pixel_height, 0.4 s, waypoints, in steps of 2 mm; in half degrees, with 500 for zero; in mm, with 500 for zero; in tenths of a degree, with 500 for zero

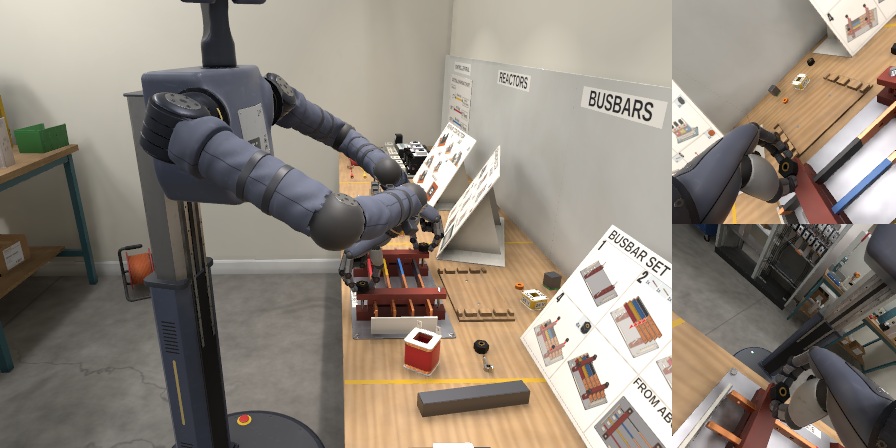R 53 523 986, -1 100 0, -100 -1 -5, 24, tips 15 26 124, 24 65 126, 6 65 126, -10 40 66, -21 39 60. L 231 523 1207, 0 100 0, -98 0 18, 24, tips 15 -27 125, 24 -66 126, 7 -65 126, -10 -41 66, -22 -39 59. Base. Camera 1464, 0 36 93, 100 1 0

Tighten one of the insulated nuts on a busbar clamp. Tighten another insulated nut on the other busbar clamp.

R361283471499518499483t501516496i498492497m499493497r500500497l500500498 L423244470500517500483t502484495i499509497m499508496r500500496l501500497 B500500500
